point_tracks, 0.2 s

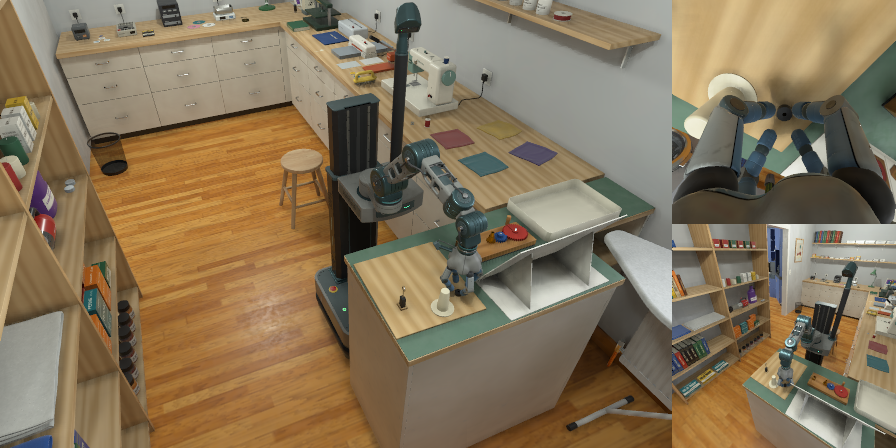R 414 203 1520, 4 78 63, 98 -16 14, 38, tips 0 -28 158, 28 0 157, 0 28 157, -28 0 158. Base. Camera 2070, -3 -77 -63
0: (464.1, 257.7, 1.445)
1: (450.9, 285.4, 1.516)
2: (467.2, 282.3, 1.524)
3: (0.000, -0.028, 0.158)
4: (0.028, 0.000, 0.157)
5: (0.000, 0.028, 0.157)
6: (-0.028, 0.000, 0.158)
base: (0.000, 0.000, 0.000)

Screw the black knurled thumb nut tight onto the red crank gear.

0: (463.4, 261.1, 1.454)
1: (450.3, 288.5, 1.526)
2: (466.5, 285.4, 1.534)
3: (0.000, -0.029, 0.158)
5: (0.000, 0.028, 0.158)
6: (-0.029, 0.000, 0.158)
